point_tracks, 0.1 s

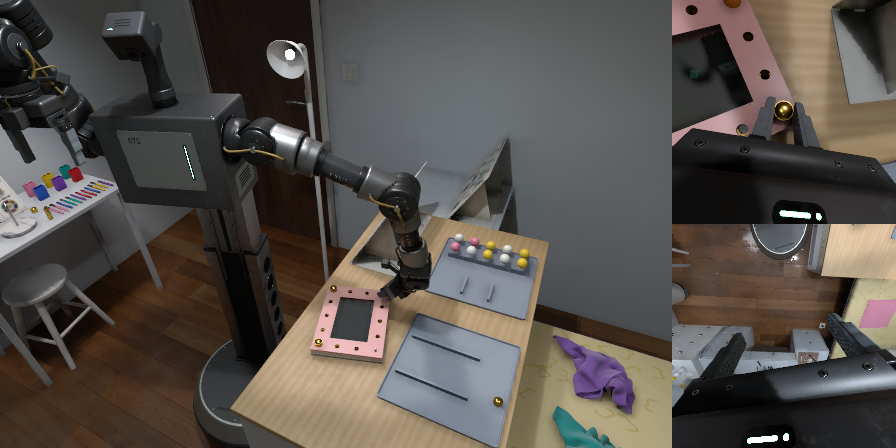R -564 -133 854, 6 81 59, 98 7 -20, 110. L 164 230 1463, -40 37 84, 71 -45 53, 24. Base. Camera 1100, -6 -81 -59
0: (22.8, 97.6, 0.783)
1: (25.2, 155.1, 0.867)
2: (80.0, 157.9, 0.840)
10: (401.5, 281.6, 1.362)
11: (387.2, 287.0, 1.474)
12: (378.8, 293.9, 1.451)
base: (0.000, 0.000, 0.000)

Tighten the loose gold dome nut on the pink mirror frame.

0: (23.0, 97.3, 0.783)
1: (25.4, 154.9, 0.867)
2: (80.3, 157.6, 0.841)
10: (397.6, 284.1, 1.354)
11: (386.9, 288.5, 1.469)
12: (379.2, 292.3, 1.457)
